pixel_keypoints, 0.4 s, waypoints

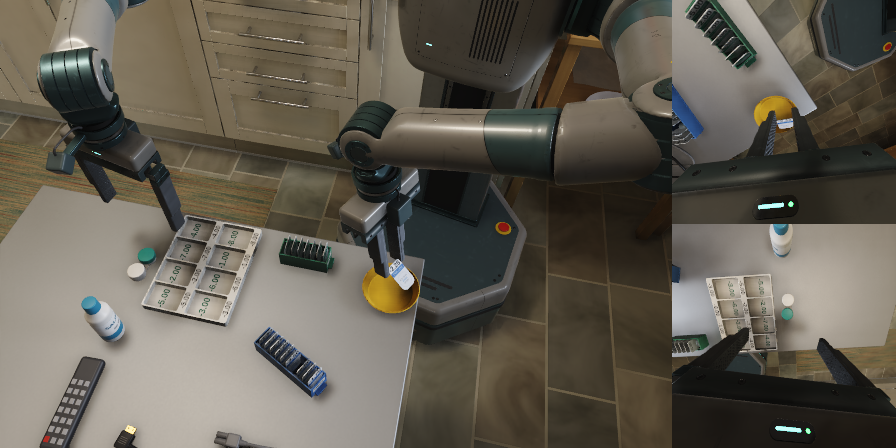R -318 -28 861, 1 58 81, -90 -34 26, 128. L 88 61 868, 16 68 72, 66 -62 44, 29. Camera 797, -1 -58 -81

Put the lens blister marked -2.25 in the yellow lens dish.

R281398499 L543490517558551514542576517
